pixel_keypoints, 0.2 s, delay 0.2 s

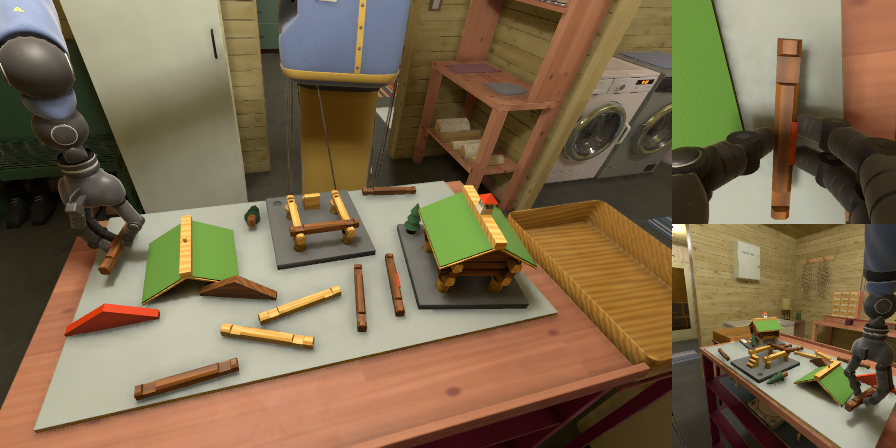R -484 34 759, -5 76 65, -100 2 -9, 14, tips 0 -18 176, 15 18 178, -15 19 178. Base. Camera 617, 5 -76 -65

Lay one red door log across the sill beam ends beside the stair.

R286418481310488481301488485t500510496i500491497m500493497 B500500500
